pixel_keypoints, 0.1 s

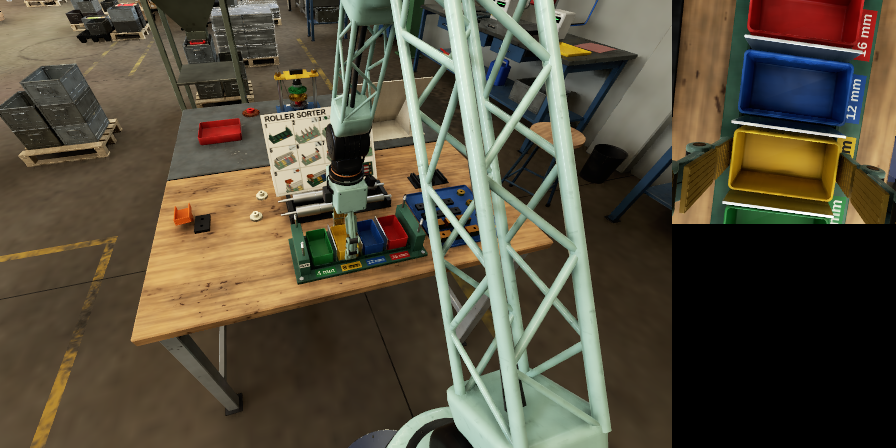R 26 45 921, 0 71 71, 26 68 -68, 122. Base. Head -15 45. Camera 738, 0 -71 -71

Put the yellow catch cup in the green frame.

R508478499501495503514547496 E500500
